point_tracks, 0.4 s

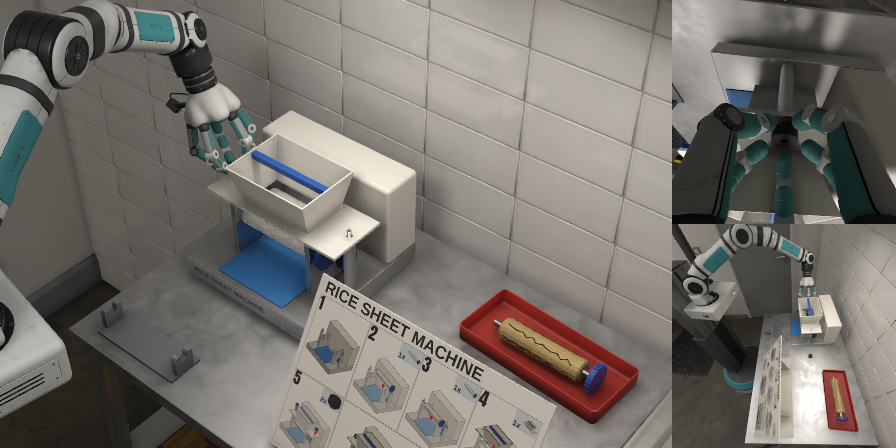R -191 -116 2067, 32 86 39, 95 -27 -16, 37, tips 0 -26 146, 26 -9 147, 15 22 147, -15 22 147, -24 -7 146. Base. Camera 1438, -3 -76 -65
0: (207.7, 101.0, 2.019)
1: (216.9, 164.3, 2.071)
2: (245.7, 155.5, 2.062)
3: (0.000, -0.026, 0.146)
4: (0.026, -0.009, 0.147)
5: (0.015, 0.022, 0.147)
6: (-0.015, 0.022, 0.147)
7: (-0.024, -0.007, 0.146)
base: (0.000, 0.000, 0.000)

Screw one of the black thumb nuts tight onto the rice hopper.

0: (208.3, 101.1, 2.020)
1: (220.0, 167.7, 2.050)
2: (243.1, 152.7, 2.084)
3: (0.000, -0.027, 0.147)
4: (0.027, -0.009, 0.147)
5: (0.017, 0.023, 0.147)
6: (-0.017, 0.023, 0.147)
7: (-0.026, -0.008, 0.146)
